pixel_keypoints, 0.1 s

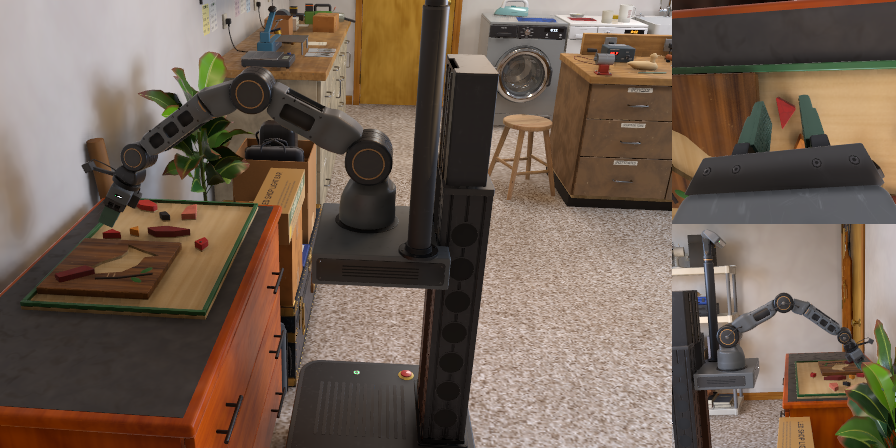R -581 -18 1693, -51 80 32, -7 -41 91, 35. Base. Camera 755, 1 -91 -41

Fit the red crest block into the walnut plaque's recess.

R292431500 B500500500
